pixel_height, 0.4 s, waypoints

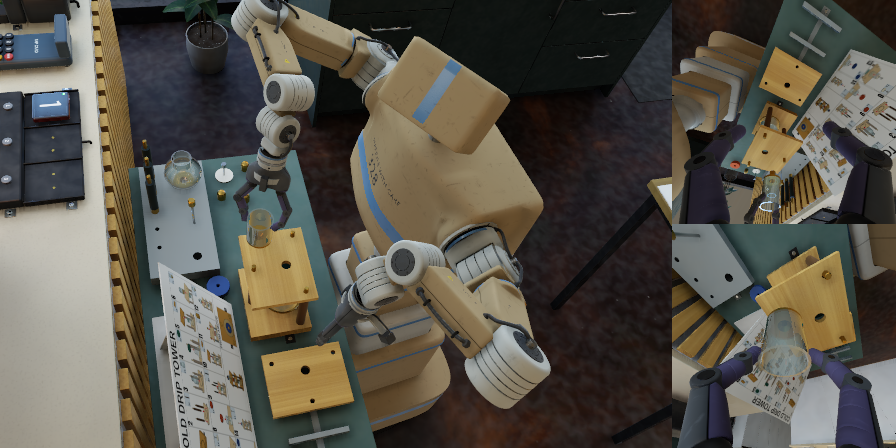R -14 1164 763, -10 94 -33, 96 0 -28, 51, tips 0 -33 146, 0 34 146. L 156 1119 511, -12 98 13, -72 0 -69, 90, tips 0 54 146, 0 -53 147. Base. Camera 1436, 11 83 55, 99 -13 0

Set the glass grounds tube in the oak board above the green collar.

R287236265500500499485t500523493i500466489 L341323317500500500501t500500500i500500500 B500500500
